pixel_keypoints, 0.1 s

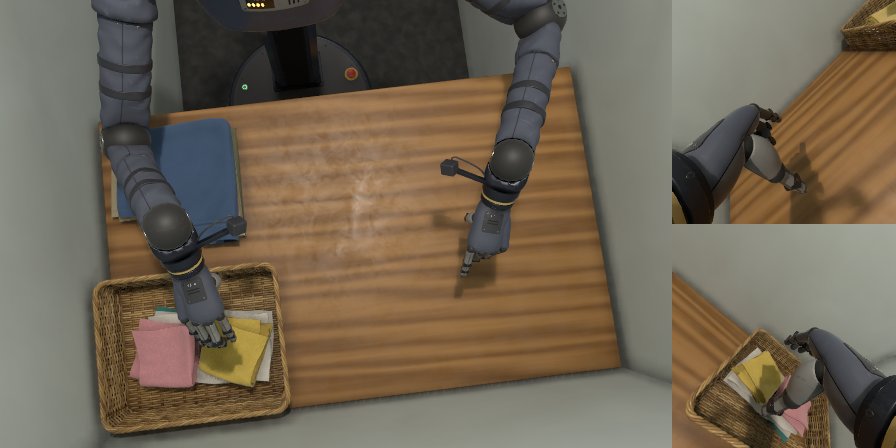R -210 156 904, 5 31 95, 25 92 -31, 96, tips 15 -12 123, 21 106 124, 4 106 125, -13 107 122, -27 102 103. L 267 44 996, -3 30 95, 15 -94 30, 72, tips 15 13 123, 16 -105 124, 6 -43 74, -10 -40 66, -21 -39 59. Base. Camera 1169, 0 -10 -100

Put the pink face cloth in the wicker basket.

R386585498397560498413648498t500500500i500500500m500500500r500500500l500502499 L647505500630501499627561501t500500500i500500501m500500500r500500500l500500500 B500500500
